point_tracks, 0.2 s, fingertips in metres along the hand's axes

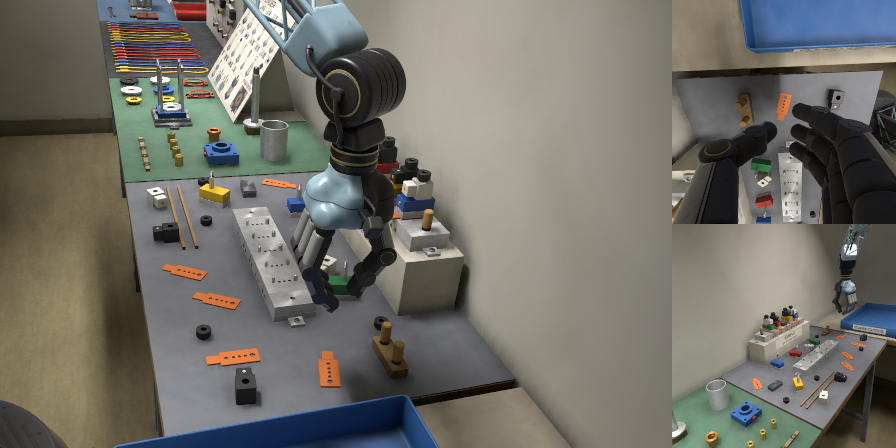R 7 81 931, -8 88 47, -97 4 -25, 17, tips 0 -22 176, 30 19 178, 0 19 178, -30 19 178. Camera 681, 9 -88 -47
0: (347.9, 204.2, 0.874)
1: (352.9, 281.1, 0.936)
2: (326.5, 282.8, 0.926)
3 thumb: (0.000, -0.022, 0.176)
4 index: (0.030, 0.019, 0.178)
5 middle: (0.000, 0.019, 0.178)
6 ring: (-0.030, 0.019, 0.178)

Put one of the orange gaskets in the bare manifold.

0: (346.5, 216.4, 0.884)
1: (351.7, 291.7, 0.945)
2: (325.3, 293.5, 0.936)
4 index: (0.030, 0.020, 0.178)
5 middle: (0.000, 0.020, 0.178)
6 ring: (-0.030, 0.020, 0.178)
